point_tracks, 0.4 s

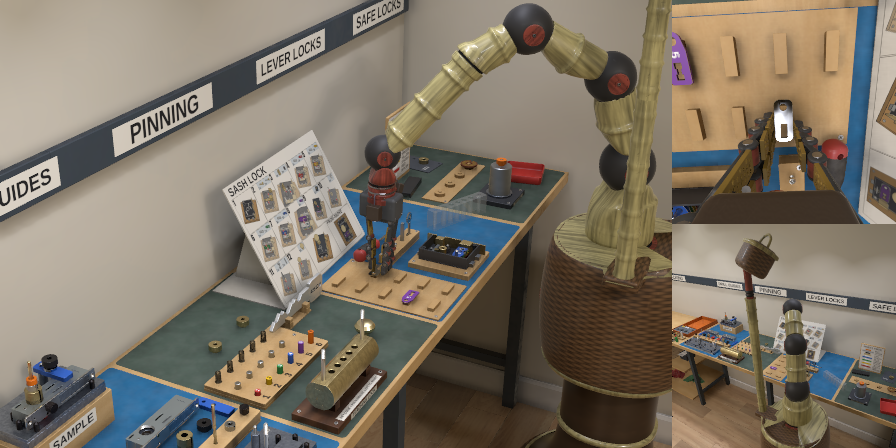R 103 91 2382, -1 91 42, -88 -21 42, 24. Base. Camera 1137, 0 -90 -43
0: (379.8, 215.4, 2.332)
1: (386.7, 263.5, 2.373)
2: (370.1, 259.4, 2.392)
base: (0.000, 0.000, 0.000)

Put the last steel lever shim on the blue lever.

0: (379.7, 215.4, 2.331)
1: (385.1, 263.2, 2.374)
2: (371.6, 259.8, 2.389)
